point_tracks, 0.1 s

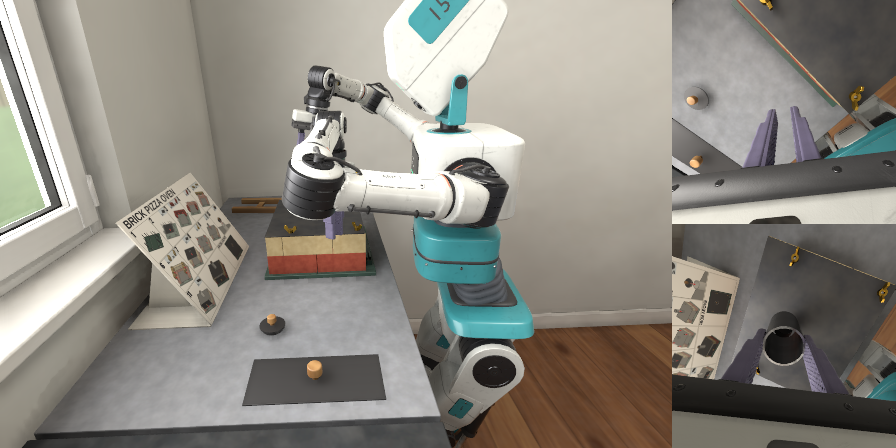R -82 -164 1090, -16 92 36, 96 6 28, 54. L -4 19 903, 3 93 37, 60 -32 73, 20. Base. Camera 521, -3 -93 -37
0: (313.4, 128.2, 1.047)
1: (295.7, 167.3, 1.080)
2: (319.7, 169.8, 1.101)
10: (331.7, 184.3, 0.858)
11: (338.2, 228.2, 0.918)
12: (328.5, 233.5, 0.888)
base: (0.000, 0.000, 0.000)

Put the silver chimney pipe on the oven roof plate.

0: (314.3, 132.3, 1.040)
1: (297.9, 171.8, 1.072)
2: (318.6, 173.9, 1.092)
10: (331.7, 184.3, 0.858)
11: (338.2, 228.2, 0.918)
12: (328.5, 233.6, 0.888)
